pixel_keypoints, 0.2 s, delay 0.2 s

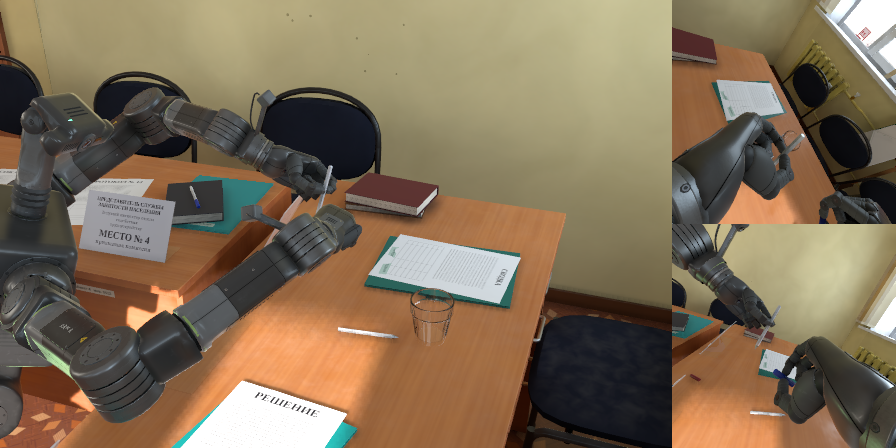R -21 39 1271, -6 49 87, 48 -75 46, 0, tips 17 36 106, 19 56 107, 7 45 63, -10 43 56, -22 41 51. L -15 -53 1361, 58 69 -44, -64 5 -76, 0, tips 18 -36 106, 19 -53 108, 7 -45 63, -10 -43 56, -22 -42 51. Camera 865, -1 -89 -46

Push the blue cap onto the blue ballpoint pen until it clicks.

R493461471482493484489479481t500504498i501496497m500500501r500500500l501500501 L464407488493474487504470486t502492496i501508495m500500500r500500500l501501501
